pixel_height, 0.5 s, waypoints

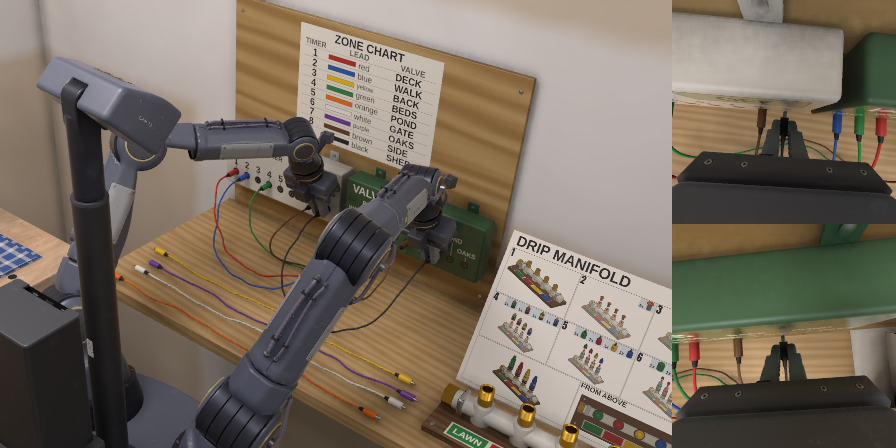R 256 892 1382, 24 91 35, 82 0 -57, 11. L 30 893 1539, 24 91 35, 82 0 -57, 11. Base. Camera 1026, 4 52 86, 100 -7 0

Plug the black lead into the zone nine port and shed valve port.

R433250135502499498490 L324205135503500498490 B499500500
